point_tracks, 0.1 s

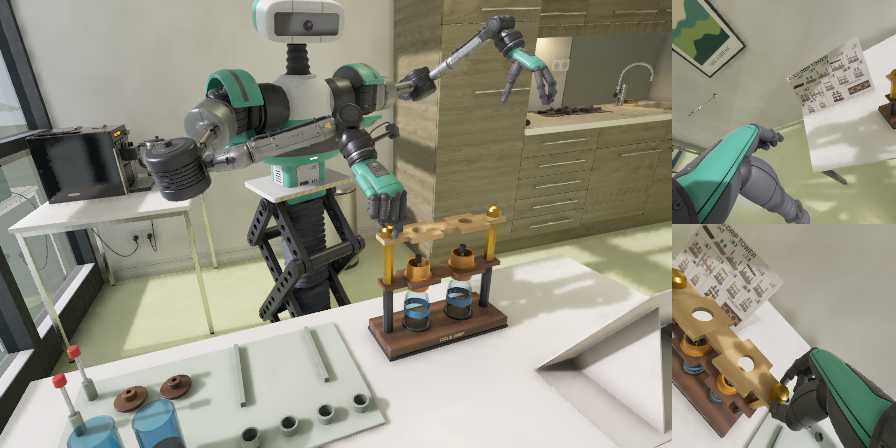R 102 9 734, 5 92 38, 54 29 -79, 14, tips 17 26 125, 15 68 126, 7 44 70, -10 40 62, -22 40 56. L 525 -348 1042, 5 92 38, -61 -28 74, 96, tips 15 12 123, 21 -106 124, 4 -106 125, -13 -107 122, -28 -104 102. Base. Camera 1309, -5 -92 -38
0: (386.9, 167.5, 0.688)
1: (381.3, 224.8, 0.747)
2: (392.7, 230.1, 0.720)
3: (0.017, 0.026, 0.125)
4: (0.015, 0.068, 0.126)
5: (0.007, 0.044, 0.070)
6: (-0.010, 0.040, 0.062)
7: (-0.022, 0.040, 0.056)
10: (529.8, 51.0, 0.996)
11: (503.7, 97.8, 1.086)
12: (544.8, 98.9, 0.999)
13: (0.015, 0.012, 0.123)
14: (0.021, -0.106, 0.124)
15: (0.004, -0.106, 0.125)
16: (-0.013, -0.107, 0.122)
17: (-0.028, -0.104, 0.102)
base: (0.000, 0.000, 0.000)

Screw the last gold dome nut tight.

0: (386.9, 167.4, 0.688)
1: (381.0, 224.5, 0.748)
2: (393.0, 230.1, 0.719)
3: (0.007, 0.026, 0.125)
4: (0.024, 0.068, 0.126)
5: (0.006, 0.044, 0.070)
7: (-0.022, 0.040, 0.055)
10: (529.8, 51.1, 0.996)
11: (503.7, 97.8, 1.086)
12: (544.8, 98.9, 0.999)
